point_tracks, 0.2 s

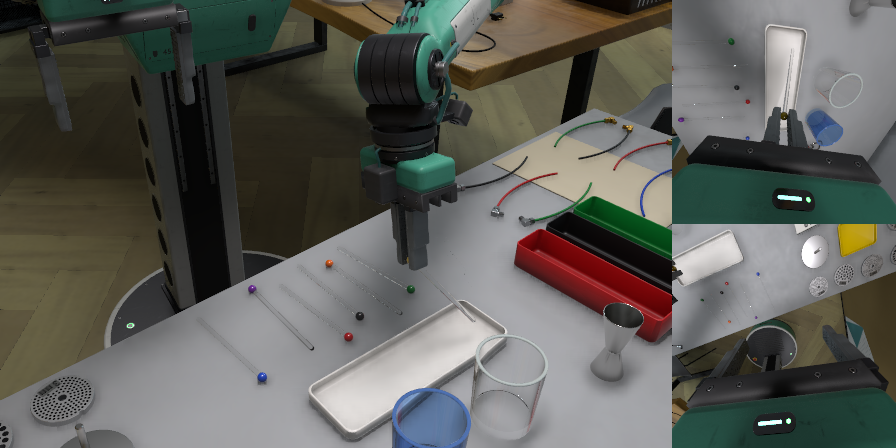R -205 -118 672, 0 83 56, -87 28 -40, 110. L 86 35 777, 10 92 38, 52 27 -81, 11. Camera 615, 0 -83 -56
0: (101.5, -24.8, 0.605)
1: (189.2, 88.4, 0.698)
2: (56.4, 116.0, 0.646)
10: (404.0, 152.1, 0.731)
11: (419.5, 258.3, 0.765)
12: (402.8, 249.9, 0.789)

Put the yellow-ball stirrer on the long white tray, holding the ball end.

0: (101.7, -24.8, 0.605)
1: (189.3, 88.5, 0.698)
2: (56.5, 116.0, 0.646)
10: (388.6, 183.8, 0.741)
11: (407.4, 284.8, 0.779)
12: (390.9, 277.0, 0.801)
